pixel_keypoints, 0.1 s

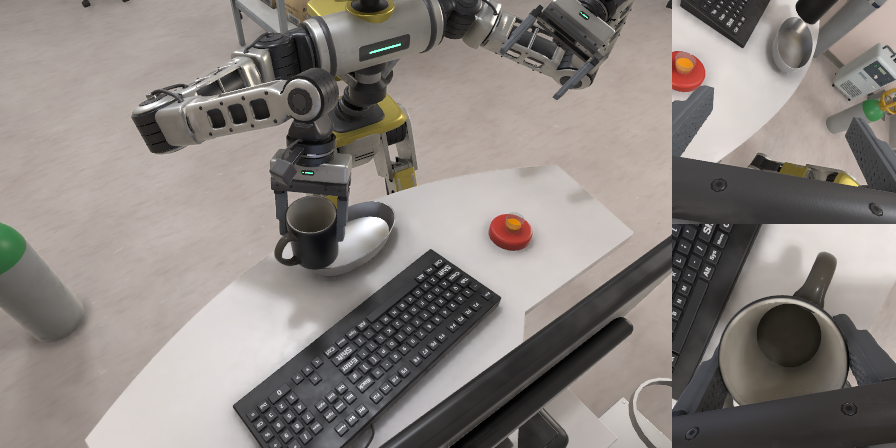R -37 8 722, -2 86 51, -99 -10 14, 79. L 341 -266 797, -69 72 8, -71 -69 13, 110. Camera 1643, -4 -65 -76

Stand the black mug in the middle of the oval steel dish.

R497375533525483535471478528 L746189500
